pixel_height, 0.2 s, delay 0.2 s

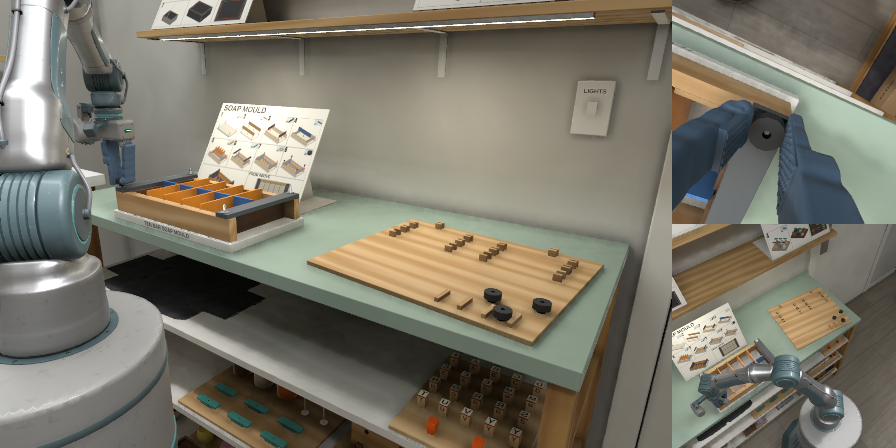R -544 259 1167, 0 100 0, -88 0 47, 26. Base. Camera 359, 0 30 95, 100 -1 0

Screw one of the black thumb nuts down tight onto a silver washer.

R121179099500605500474 B500500500
